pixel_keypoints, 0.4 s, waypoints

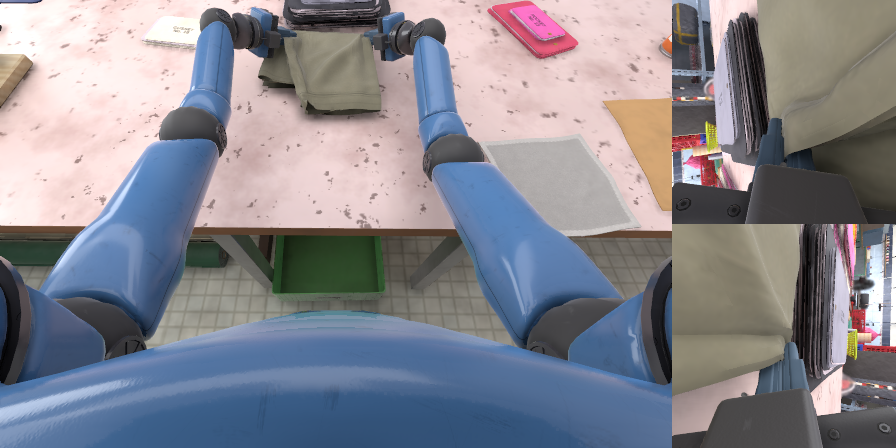R 96 -524 770, -48 -51 71, -22 -72 -66, 3. L -128 -520 766, 59 -40 70, -30 69 65, 7. Base. Head 0 64. Camera 527, 0 -43 -90

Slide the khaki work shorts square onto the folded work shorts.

R560219505534223501533214508 L420213503451222502453211509 B500500500
